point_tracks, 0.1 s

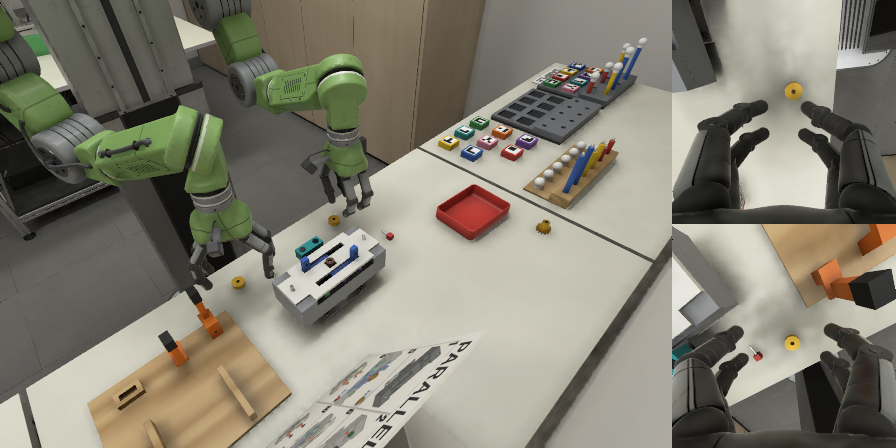R -173 82 671, 8 77 63, -98 17 -9, 90, tips 18 -53 147, 18 53 147, -18 53 147, -18 -53 146. L 21 -48 798, 5 72 69, -56 -55 62, 36, tips 18 26 147, 18 -26 147, -18 -25 147, -18 26 147. Base. Camera 582, -6 -72 -69
0: (219.1, 216.1, 0.596)
1: (268.2, 263.7, 0.676)
2: (206.0, 274.9, 0.666)
3: (0.018, -0.053, 0.147)
4: (0.018, 0.053, 0.147)
5: (-0.018, 0.053, 0.147)
6: (-0.018, -0.053, 0.146)
10: (343.0, 151.4, 0.715)
11: (337.6, 193.4, 0.815)
12: (352.8, 207.0, 0.781)
13: (0.018, 0.026, 0.147)
14: (0.018, -0.026, 0.147)
15: (-0.018, -0.025, 0.147)
16: (-0.018, 0.026, 0.147)
base: (0.000, 0.000, 0.000)

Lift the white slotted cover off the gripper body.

0: (222.4, 208.2, 0.593)
1: (269.7, 263.2, 0.662)
2: (207.7, 266.7, 0.665)
3: (0.018, -0.053, 0.146)
5: (-0.018, 0.053, 0.146)
10: (347.3, 149.1, 0.706)
11: (343.5, 191.1, 0.807)
12: (355.1, 206.3, 0.769)
13: (0.018, 0.025, 0.147)
15: (-0.018, -0.025, 0.146)
16: (-0.018, 0.025, 0.146)
